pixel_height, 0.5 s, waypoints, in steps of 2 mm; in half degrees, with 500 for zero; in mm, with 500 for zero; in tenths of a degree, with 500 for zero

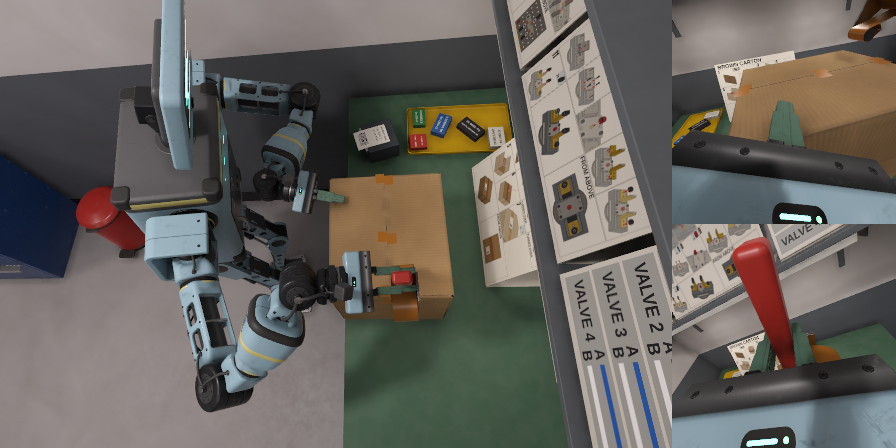R 34 779 221, 98 19 7, 3 22 -97, 22. L -124 1013 520, 97 10 -22, -24 35 -91, 0. Base. Camera 2171, -12 91 40, 99 13 0

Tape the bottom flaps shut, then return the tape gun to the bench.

R413346675529500501478 L339198578500500500500 B500500500
